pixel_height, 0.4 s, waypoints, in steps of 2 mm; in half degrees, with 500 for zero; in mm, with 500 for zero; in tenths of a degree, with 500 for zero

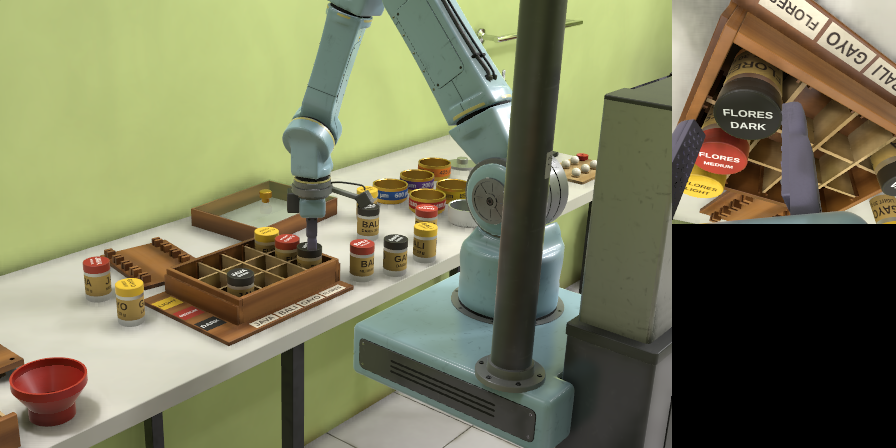R -33 599 1509, 0 100 0, 6 0 -100, 54. Base. Camera 1453, 1 35 94, 100 -1 0

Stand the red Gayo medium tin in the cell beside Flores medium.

R340210447501500500500 B500500500
